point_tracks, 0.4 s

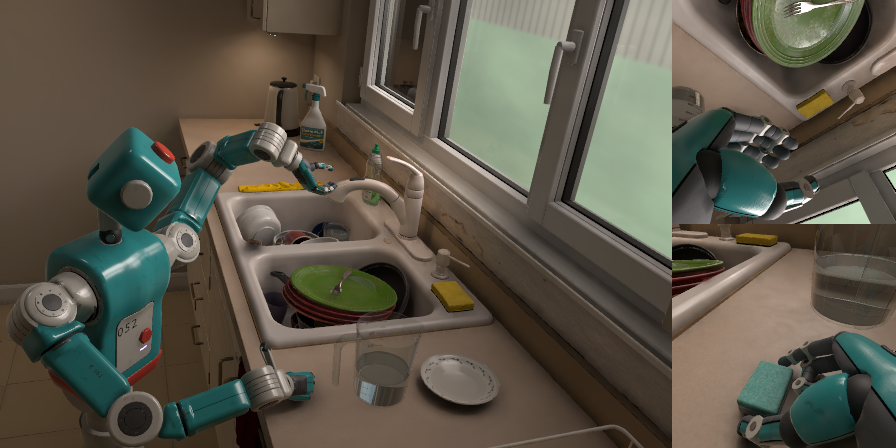R -76 301 1158, -21 25 95, 98 0 21, 29, tips 10 4 83, 10 57 83, 4 29 49, -7 26 44, -14 26 39. L -13 -100 1266, 87 -11 49, -2 -98 -20, 22, tips 10 -15 82, 14 -47 83, 3 -47 83, -8 -47 80, -19 -49 72. Camera 768, 9 -91 -41
0: (305.4, 378.5, 1.044)
1: (282.9, 379.7, 1.153)
2: (307.9, 378.2, 1.163)
3: (0.010, 0.004, 0.083)
4: (0.010, 0.057, 0.083)
5: (0.004, 0.029, 0.049)
6: (-0.007, 0.026, 0.044)
7: (-0.014, 0.026, 0.039)
10: (276.9, 180.2, 1.207)
11: (328.6, 165.7, 1.262)
12: (329.0, 185.4, 1.270)
13: (0.010, -0.015, 0.082)
14: (0.014, -0.047, 0.083)
15: (0.003, -0.047, 0.083)
16: (-0.008, -0.047, 0.080)
17: (-0.019, -0.049, 0.072)

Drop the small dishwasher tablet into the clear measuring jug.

0: (305.5, 378.8, 1.044)
1: (288.8, 379.5, 1.155)
2: (302.1, 378.7, 1.161)
3: (0.011, 0.017, 0.081)
4: (0.011, 0.045, 0.082)
5: (0.005, 0.029, 0.047)
6: (-0.007, 0.026, 0.043)
7: (-0.014, 0.026, 0.038)
10: (277.0, 180.2, 1.207)
11: (328.7, 165.7, 1.262)
12: (329.1, 185.5, 1.270)
14: (0.014, -0.046, 0.083)
17: (-0.018, -0.049, 0.072)
